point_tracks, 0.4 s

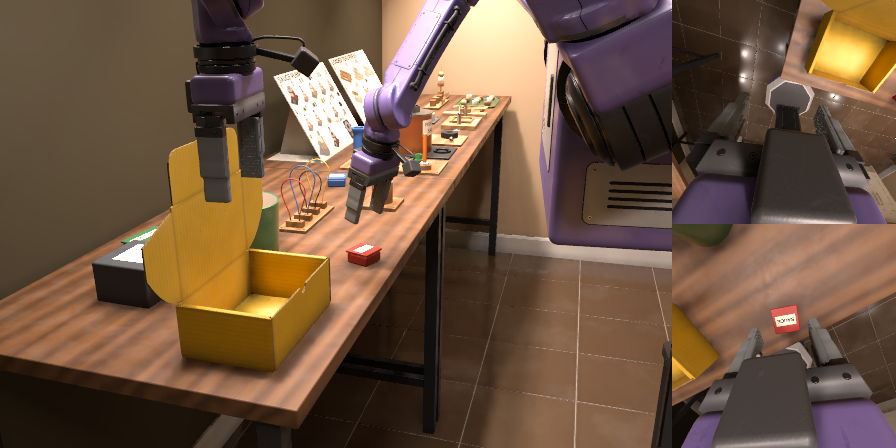R 55 -26 1289, -18 86 48, 64 -27 72, 66. L -116 -53 780, 3 94 33, 25 -33 91, 94. Base. Camera 508, -3 -94 -33
0: (377.0, 152.8, 1.231)
1: (349.8, 215.4, 1.257)
2: (377.2, 204.1, 1.320)
10: (226.7, 72.6, 0.741)
11: (252.6, 165.5, 0.832)
12: (214.9, 191.5, 0.728)
base: (0.000, 0.000, 0.000)

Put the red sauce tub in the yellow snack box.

0: (377.3, 165.9, 1.239)
1: (350.4, 227.9, 1.265)
2: (377.4, 215.9, 1.328)
10: (226.6, 72.6, 0.741)
11: (252.6, 165.4, 0.832)
12: (214.8, 191.4, 0.728)
